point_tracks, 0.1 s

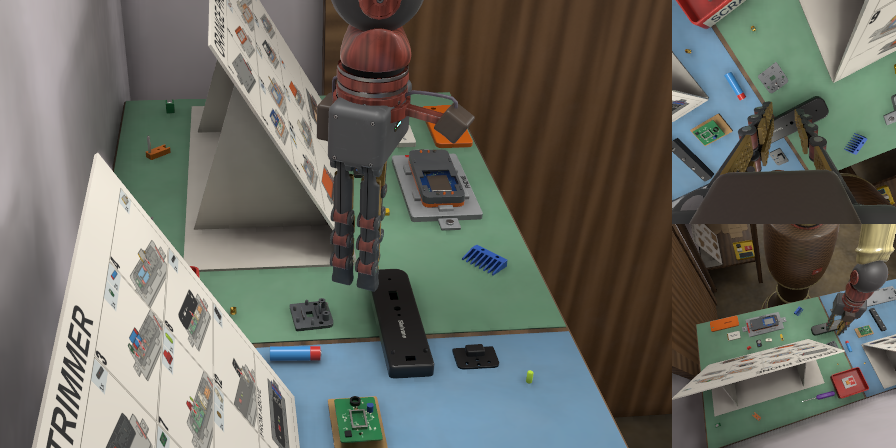R 27 32 959, -3 85 53, 35 -49 80, 32. Base. Camera 1418, 2 -85 -53
0: (367.9, 148.0, 0.895)
1: (353.5, 268.9, 0.939)
2: (370.7, 242.0, 0.980)
base: (0.000, 0.000, 0.000)

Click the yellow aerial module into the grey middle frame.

0: (405.9, 132.8, 0.925)
1: (397.4, 247.0, 0.974)
2: (400.6, 228.2, 1.004)
